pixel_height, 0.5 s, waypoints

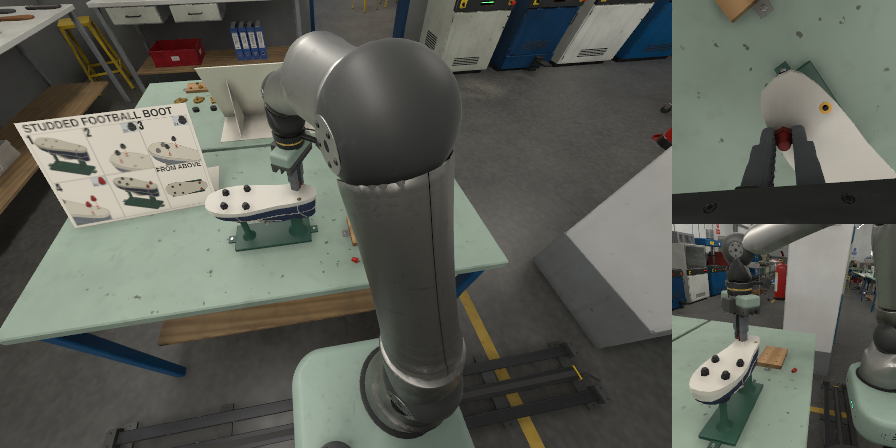R -99 453 480, 0 100 0, -37 0 -93, 15. Camera 632, 0 79 61, 100 0 0

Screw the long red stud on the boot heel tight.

R296182178500570500485
